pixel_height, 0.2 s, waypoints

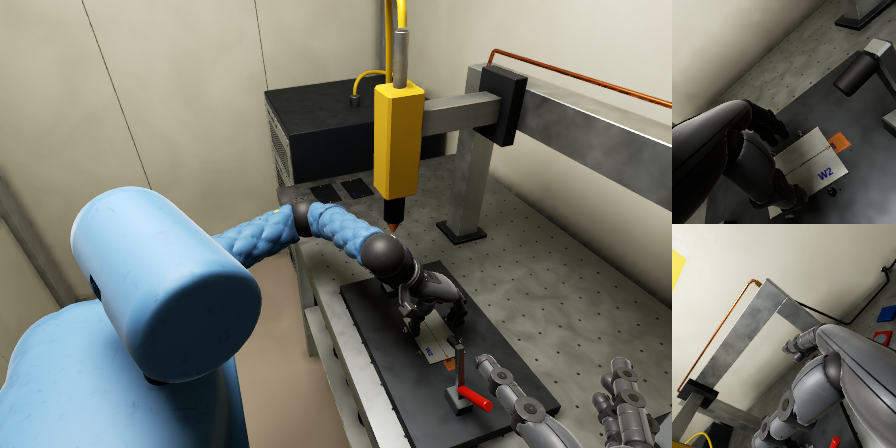R 181 326 213, 5 5 100, 99 12 -6, 96, tips 17 -13 122, 29 106 123, 6 107 125, -18 107 121. L 162 606 510, 1 100 0, -95 1 -31, 65, tips 17 -7 124, 27 -88 125, 6 -88 125, -13 -40 67. Camera 645, -3 58 82, 100 5 0

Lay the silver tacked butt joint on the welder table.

R553374319500500500500 L434327030500500500499t500500500i500501500m500501500r500500500
